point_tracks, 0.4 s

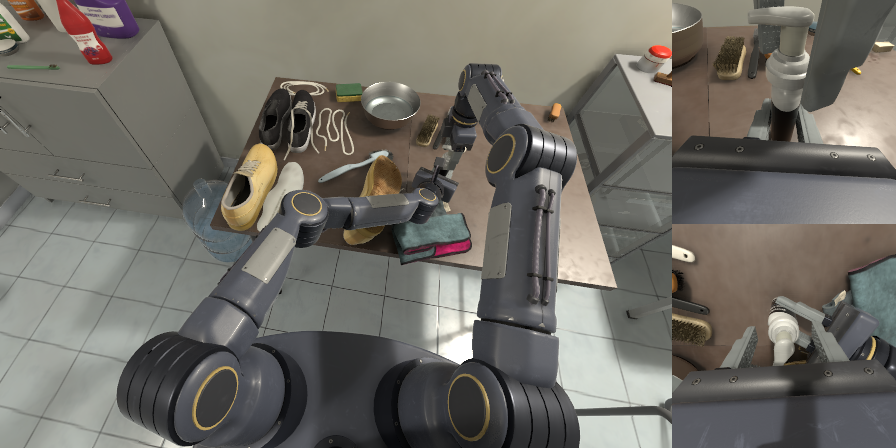R 314 -188 874, 1 54 84, -7 84 -54, 66. L 317 -156 934, 49 -50 71, 85 45 -27, 28. Camera 1492, 0 -52 -85
0: (463.1, 119.2, 0.773)
1: (446.9, 143.8, 0.897)
2: (450.7, 166.4, 0.850)
10: (431.1, 187.4, 0.849)
11: (450.1, 173.5, 0.927)
12: (434.9, 167.0, 0.940)

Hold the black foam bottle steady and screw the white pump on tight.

0: (462.1, 120.1, 0.772)
1: (441.6, 143.9, 0.896)
2: (453.6, 166.6, 0.852)
10: (431.1, 187.4, 0.849)
11: (449.5, 173.3, 0.928)
12: (435.4, 167.3, 0.940)
